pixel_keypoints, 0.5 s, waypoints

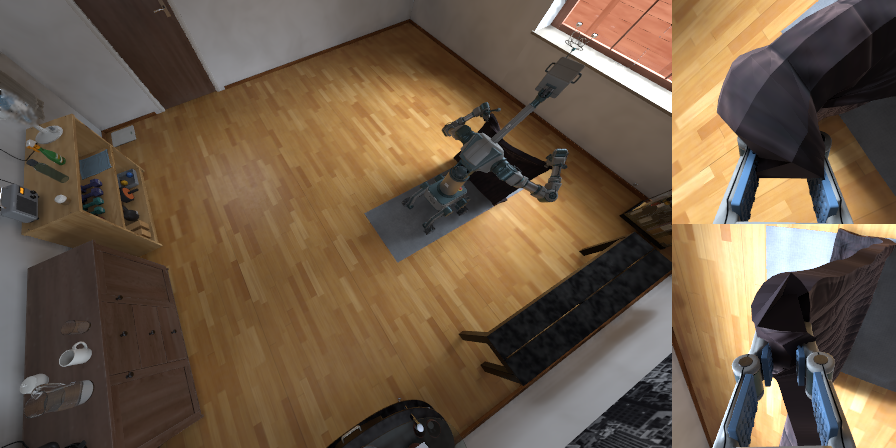R 1742 -486 1843, 43 14 89, -71 66 24, 14. L 1428 -987 2110, 64 10 77, -9 99 -6, 9. Base. Camera 2246, -3 -41 -91

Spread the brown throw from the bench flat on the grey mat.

R701417547696425548694427544 L639348539639359540639357540 B500500500
